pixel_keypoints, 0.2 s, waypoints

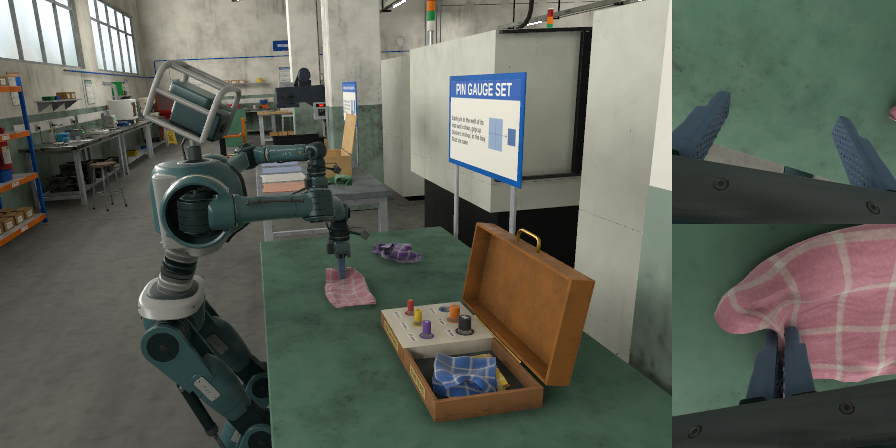R 19 167 1740, 5 97 23, 16 22 -96, 4. L -62 -58 1918, 4 96 26, 31 24 -92, 88. Base. Camera 634, -5 -96 -26

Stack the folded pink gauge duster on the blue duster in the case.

R503516493504567492505568497 L480427500
